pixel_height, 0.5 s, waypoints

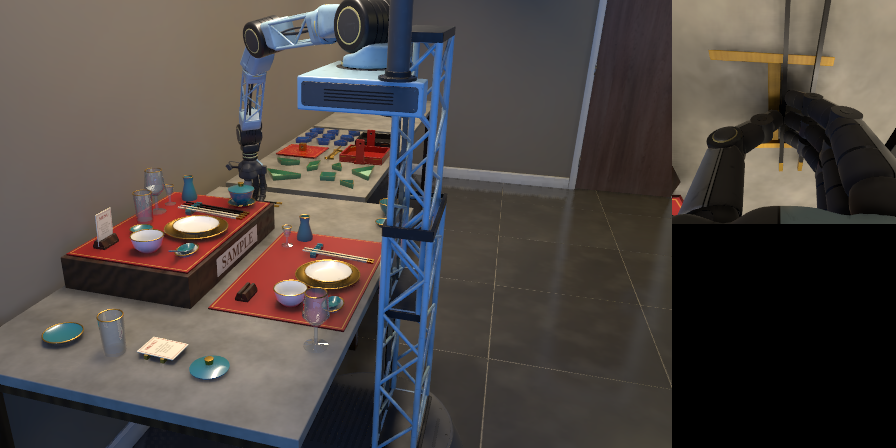R -323 795 2272, 2 100 6, 24 -7 97, 0, tips 0 -14 176, 30 10 178, 0 10 178, -30 11 178. Base. Camera 826, 1 37 93, 100 -2 0

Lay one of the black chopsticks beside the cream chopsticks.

R260189080497500501499t500507497i500496498m500496498r500497499 B500500500
